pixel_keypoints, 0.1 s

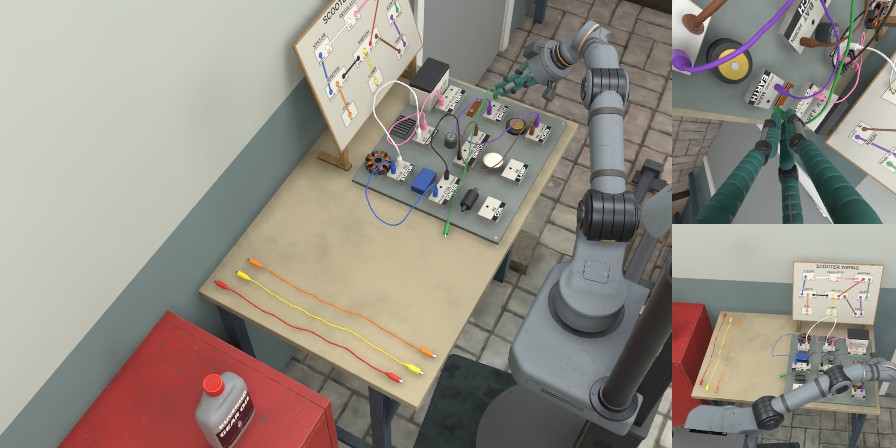R 443 -360 2140, -56 27 78, -63 47 -62, 9. Base. Camera 1653, -6 -57 -82

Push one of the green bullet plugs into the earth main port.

R697272501665298500661302502 B500500500
